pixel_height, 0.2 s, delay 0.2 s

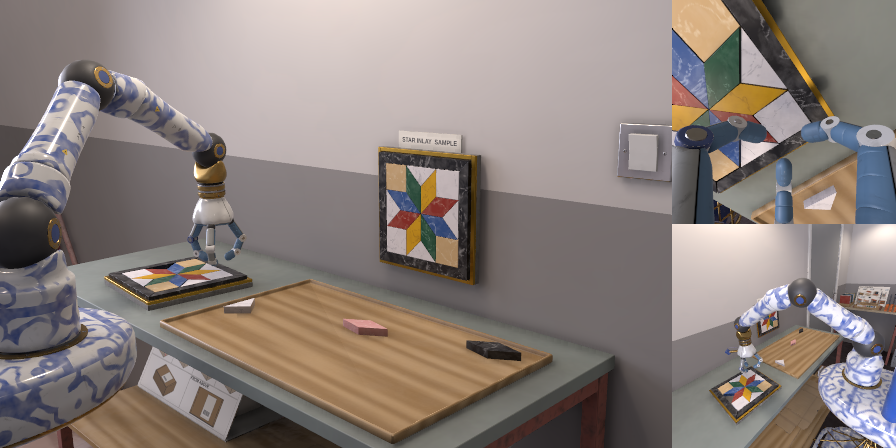R -278 431 1575, 0 100 1, 87 0 -49, 41, tips 0 -28 133, 25 14 133, -25 14 133. Base. Camera 491, -1 22 98, 100 2 0

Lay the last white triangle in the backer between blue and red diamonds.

R230277052499521500500t500500500i500500500m499500500 B500500500
